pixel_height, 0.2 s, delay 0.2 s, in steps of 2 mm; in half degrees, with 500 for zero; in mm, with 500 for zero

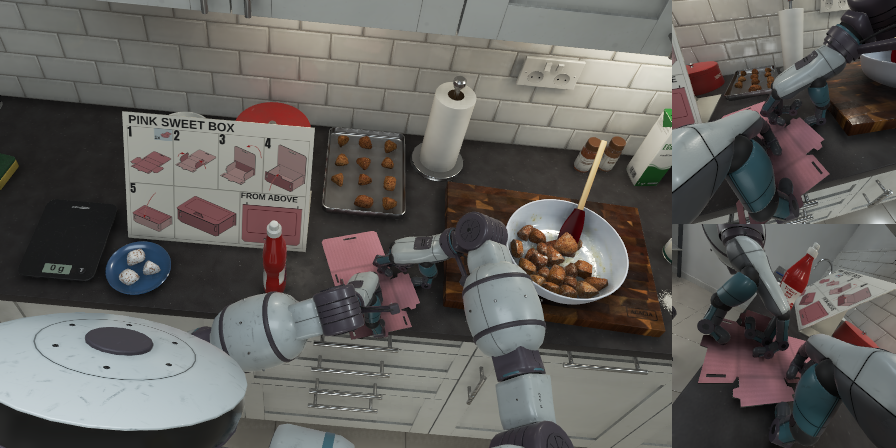R 238 1210 770, -8 100 3, -95 -8 29, 25, tips 24 26 133, 25 90 135, 8 54 93. L 184 1208 674, 41 91 -5, 2 -6 -100, 25, tips 24 -26 134, 25 -89 135, 8 -54 93. Camera 2121, 6 79 61, 100 -7 0

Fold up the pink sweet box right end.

R398278454500500500499t500500500i500500500m501500500 L378314452498500500504t500500501i498493504m500500501
